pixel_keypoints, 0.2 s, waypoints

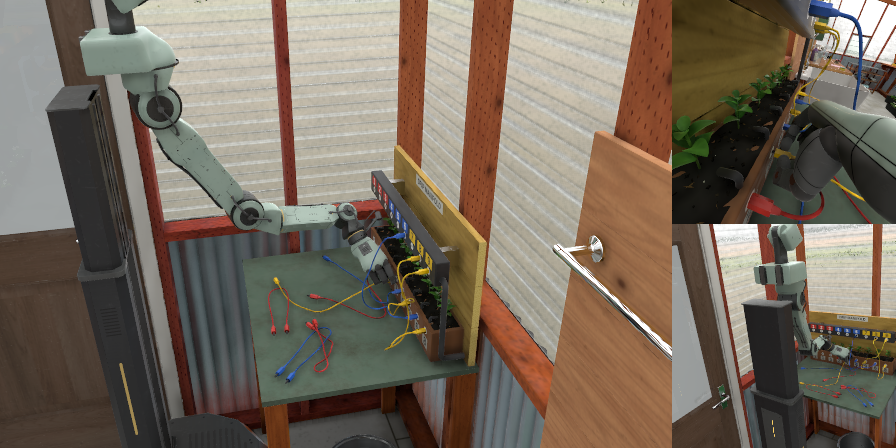R 176 186 1958, 48 79 38, 19 33 -93, 1, tips 21 41 130, 26 67 132, 8 54 75, -13 52 67. Base. Camera 1121, -2 -89 -45

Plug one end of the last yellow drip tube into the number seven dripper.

R537541500554583498554585503t504514493i502485490m500500501r500499502 B500500500
